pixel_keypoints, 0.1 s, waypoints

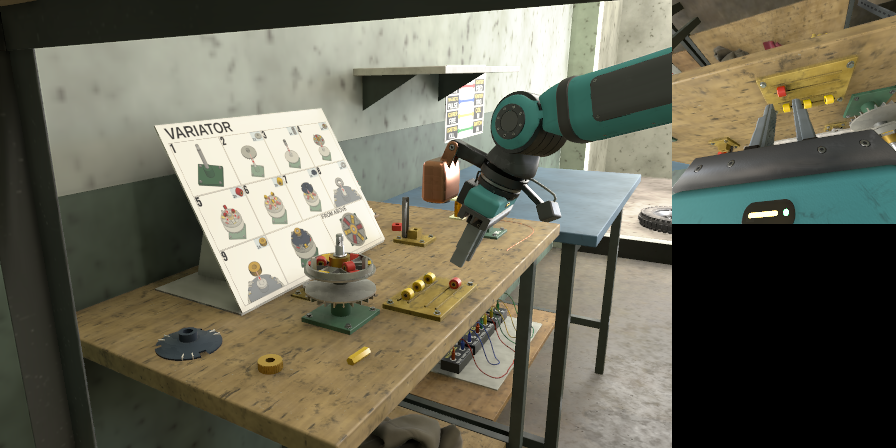R 201 50 868, -31 84 45, -55 23 -80, 24. Camera 344, -2 -97 -26

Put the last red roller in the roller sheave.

R654471514626560513616573513
